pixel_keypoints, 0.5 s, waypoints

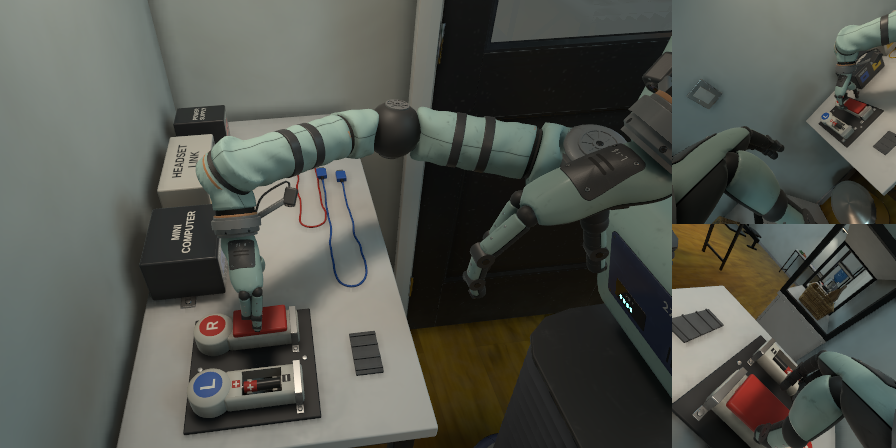R -113 123 712, 2 75 66, 11 65 -75, 30, tips 13 9 105, 13 67 105, 6 37 62. L 156 35 386, 2 75 66, 99 -11 9, 81, tips 13 10 103, 18 -89 104, 3 -90 105. Base. Camera 628, -2 -75 -66

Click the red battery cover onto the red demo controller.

R410540505421615497422644512t500509499i500489500m500500501 L746365500 B500500500
